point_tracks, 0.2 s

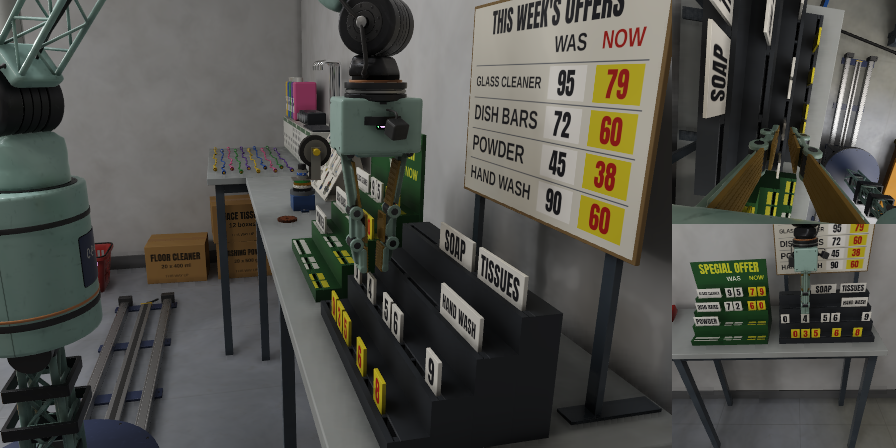R 57 48 849, 0 96 26, -98 6 -20, 20. Camera 1245, 0 -96 -26
0: (372.9, 177.9, 0.818)
1: (383.8, 252.9, 0.854)
2: (359.0, 254.7, 0.845)

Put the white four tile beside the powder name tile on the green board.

0: (372.6, 184.3, 0.821)
1: (383.5, 258.9, 0.856)
2: (358.9, 260.6, 0.848)
